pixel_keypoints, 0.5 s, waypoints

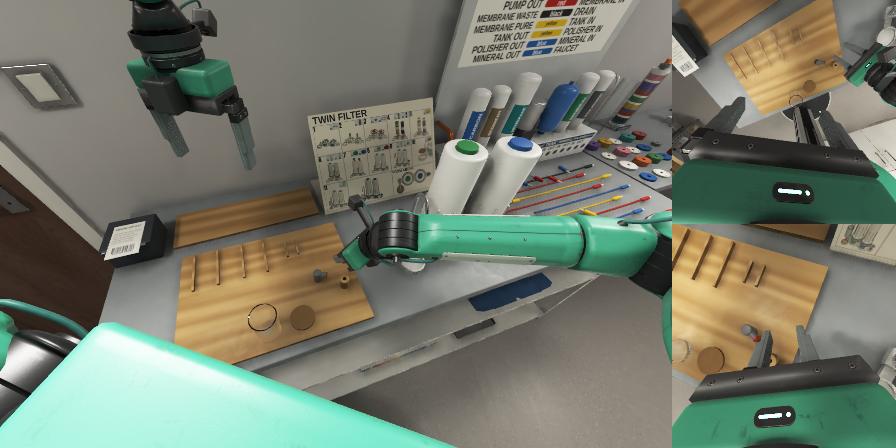R 20 71 632, -43 25 87, 67 -55 49, 36. L -185 -106 385, 0 68 73, 96 21 -20, 110. Base. Head 17 47. Camera 593, 0 -68 -73

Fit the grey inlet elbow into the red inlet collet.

R513531506480574467487546483 L340258501416404501342384501 B500500500 E499500
